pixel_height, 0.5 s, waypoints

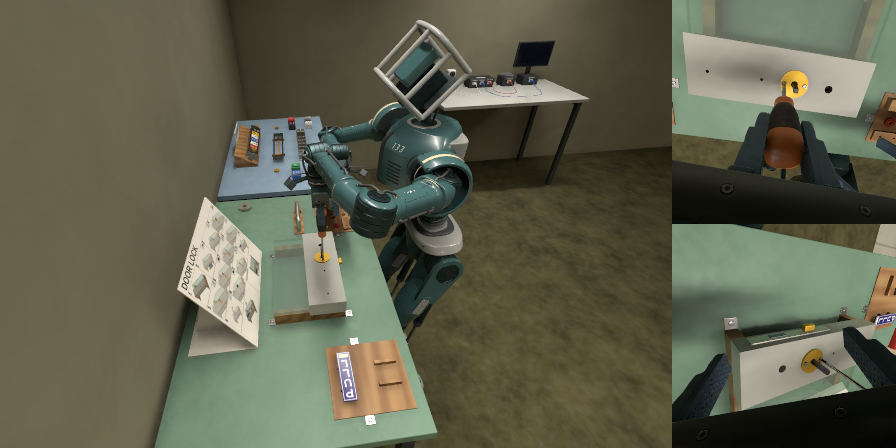R 16 714 1041, 7 85 -53, 41 -51 -76, 110. L -54 624 883, 0 100 0, -6 0 100, 28. Base. Camera 887, -1 59 81, 100 1 0

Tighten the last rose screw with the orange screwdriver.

R342212172 L320218259499544501472 B500500500
